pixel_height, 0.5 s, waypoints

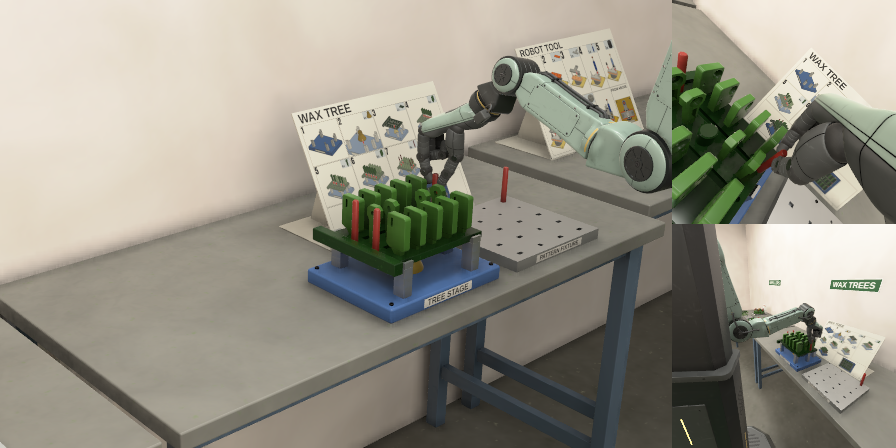R 211 706 1972, -6 100 5, -82 -8 56, 0, tips 20 44 149, 22 70 150, 8 54 76, -13 52 68. Base. Camera 863, 1 38 93, 100 -2 0

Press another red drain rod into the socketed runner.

R435181147500500500501t504530487i505470486m500500501r500500500 B500500500
